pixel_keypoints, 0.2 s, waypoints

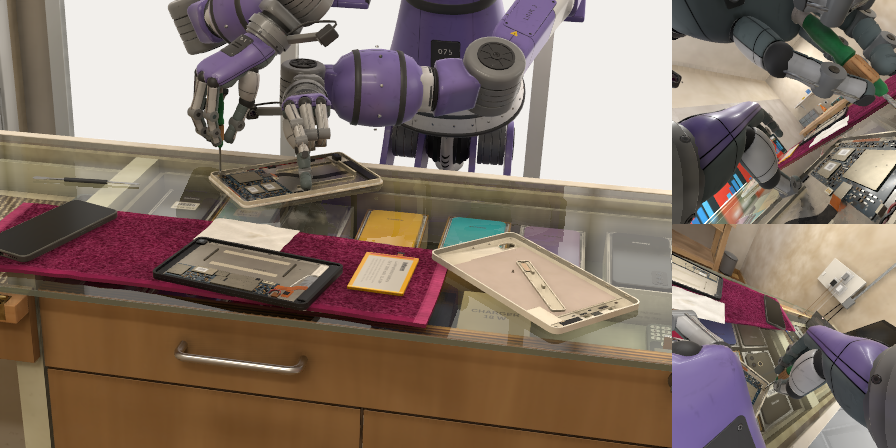R -157 -124 1492, -17 91 37, -82 8 -56, 8, tips 15 35 125, 24 58 126, 7 59 125, -10 40 66. L -42 -76 1432, 12 89 -44, 0 44 90, 46, tips 14 -6 123, 15 -90 124, 6 -44 74, -10 -40 66. Camera 538, 2 -92 -39

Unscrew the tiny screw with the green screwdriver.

R397239500391365499378366502t500505500i500496500m500495500r500500500 L458302501468435503467394498t502507499m500500500r500500500
